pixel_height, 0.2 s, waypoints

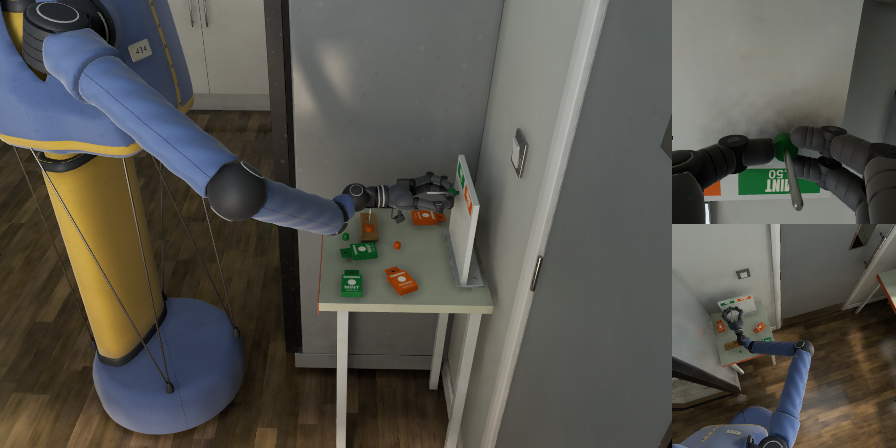R 319 895 1403, 100 -1 8, -8 0 100, 12, tips 0 -19 158, 15 15 160, -15 16 160. Base. Camera 1073, 0 58 81, 100 0 0

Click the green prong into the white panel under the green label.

R453192179500500500488t500517492i500485491m500483490 B500500500
